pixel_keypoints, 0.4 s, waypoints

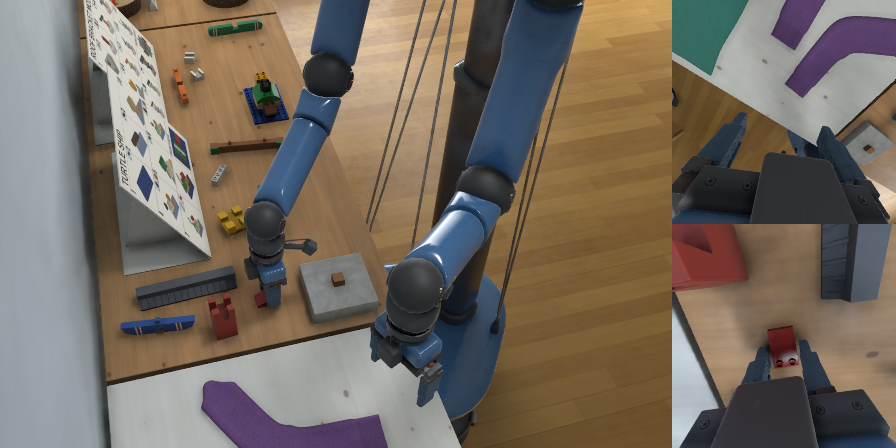R -141 147 1559, -2 69 73, -37 -68 63, 40. L 104 236 1149, -2 69 73, -64 -57 52, 94. Base. Camera 1258, 2 -69 -73

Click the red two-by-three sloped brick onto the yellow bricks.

R431544498435605506432594490 L571656500 B500501500
